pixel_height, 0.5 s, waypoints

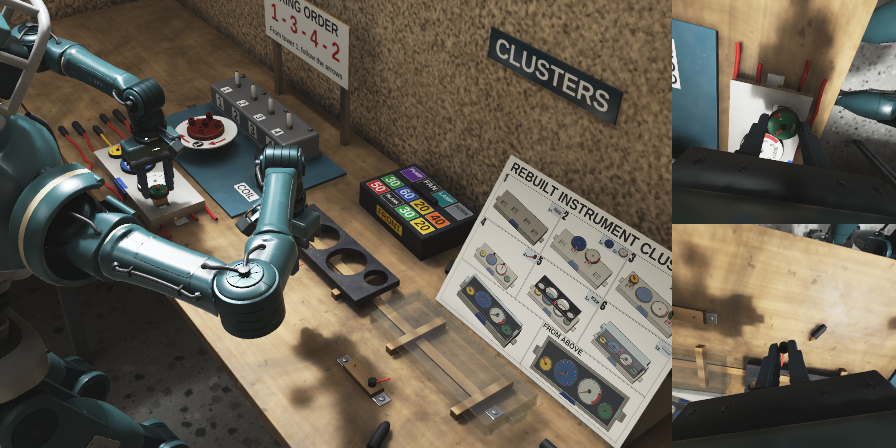R -82 934 1100, 1 100 0, -85 0 52, 12. L -365 977 1395, -1 100 -1, -83 -1 -56, 42. Base. Camera 1049, 0 61 79, 100 0 0

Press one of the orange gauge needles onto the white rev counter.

R260241115501500500488 L157190063500500500489 B500500500
